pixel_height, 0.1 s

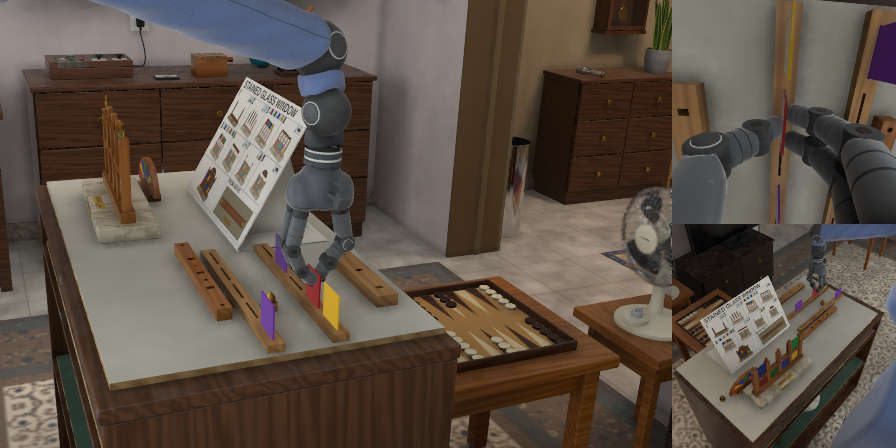R -15 526 1246, -4 100 -1, -92 -4 -39, 0, tips 0 -11 176, 15 10 177, -15 10 178. Base. Camera 610, 1 34 94, 100 -4 0

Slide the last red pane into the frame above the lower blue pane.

R314264091t500507497i500495498m500494497 B500500500
